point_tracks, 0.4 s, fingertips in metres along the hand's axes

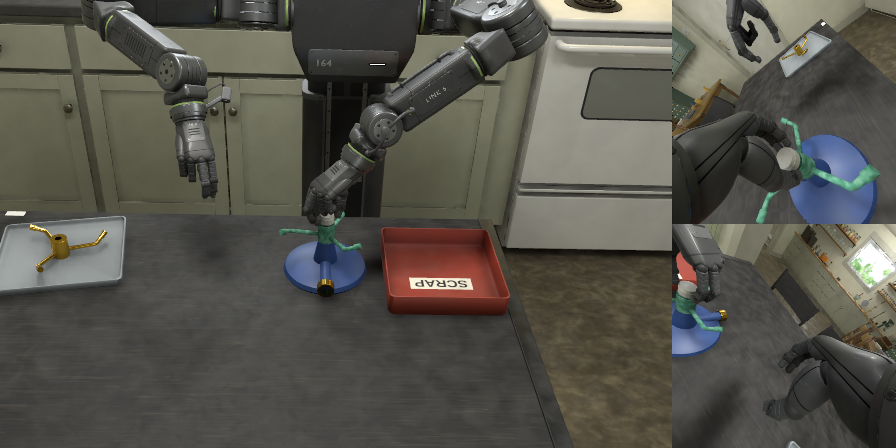R -237 -72 1287, -4 83 56, 33 54 -78, 46, tips 13 10 104, 20 68 105, 5 69 105, -8 34 55, -17 33 50. L -17 -16 1331, -2 83 56, 91 -21 35, 32, tips 13 -17 105, 19 -62 105, 5 -62 105, -8 -34 51, -18 -32 47. Base. Camera 1608, 4 -83 -56
0: (200.0, 123.3, 1.220)
1: (201.4, 174.5, 1.312)
2: (208.1, 192.3, 1.261)
3 thumb: (0.013, 0.010, 0.104)
4 index: (0.020, 0.068, 0.105)
5 middle: (0.005, 0.069, 0.105)
6 ring: (-0.008, 0.034, 0.055)
7 little: (-0.017, 0.033, 0.050)
10: (326.8, 158.6, 1.263)
11: (338.5, 211.7, 1.340)
12: (313.1, 217.5, 1.322)
13 thumb: (0.013, -0.017, 0.105)
14 index: (0.019, -0.062, 0.105)
15 middle: (0.005, -0.062, 0.105)
16 ring: (-0.008, -0.034, 0.051)
17 little: (-0.018, -0.032, 0.047)
base: (0.000, 0.000, 0.000)

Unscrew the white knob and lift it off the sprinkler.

0: (200.7, 123.3, 1.219)
1: (202.0, 174.5, 1.312)
2: (208.8, 192.4, 1.260)
4 index: (0.020, 0.067, 0.106)
6 ring: (-0.008, 0.034, 0.056)
10: (327.6, 158.6, 1.261)
11: (336.3, 216.7, 1.324)
12: (315.5, 212.6, 1.333)
13 thumb: (0.013, -0.022, 0.105)
14 index: (0.019, -0.056, 0.105)
15 middle: (0.006, -0.057, 0.105)
16 ring: (-0.008, -0.034, 0.055)
17 little: (-0.018, -0.033, 0.051)
